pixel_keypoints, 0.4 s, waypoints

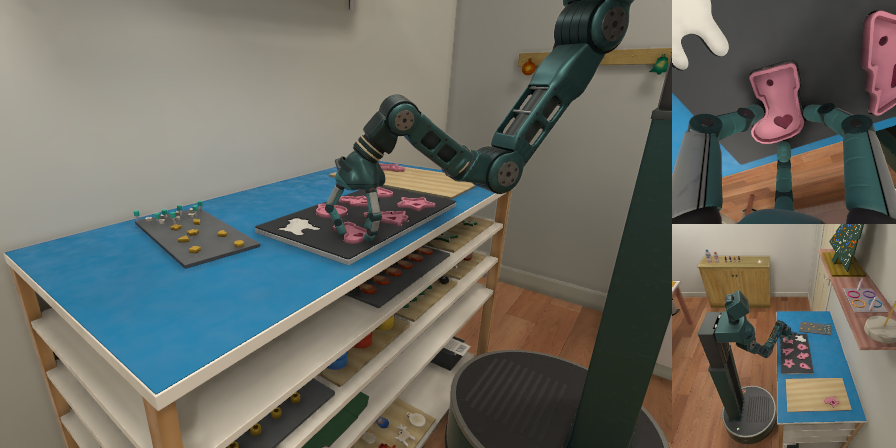R 50 10 852, 1 94 34, 100 2 -6, 55, tips 0 -36 152, 31 18 152, -30 18 153. Base. Camera 1115, -1 -94 -34

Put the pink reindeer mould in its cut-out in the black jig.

R523416498502500499543501498t500492500i508504500m492504500
